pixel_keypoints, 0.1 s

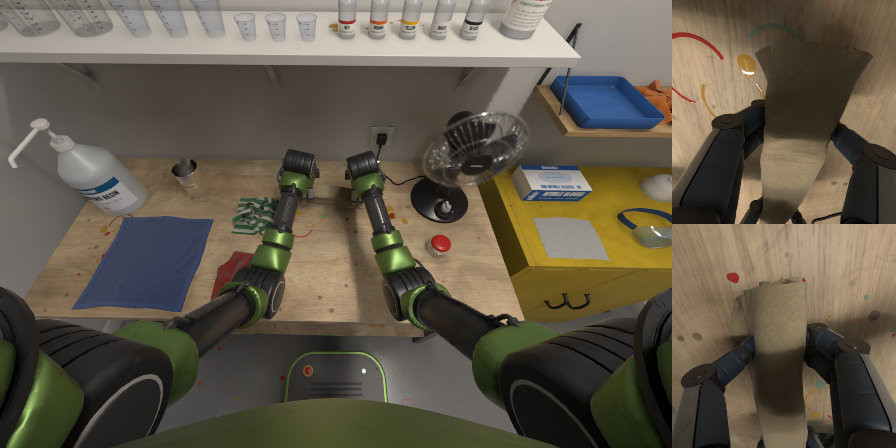R 74 -93 918, 0 54 84, -6 84 -54, 23, tips 0 -28 145, 12 13 146, -12 11 146. L -94 -102 922, 0 53 85, 4 -85 53, 30, tips 0 41 145, 12 -4 146, -12 -7 147. Base. Head 0 58. Camera 1677, 0 -53 -85

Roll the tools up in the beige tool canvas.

R523421484520453481520462489t500503500i500497499m500499500 L470420484474450482472462489t500491500i500508497m500509496 B500500500
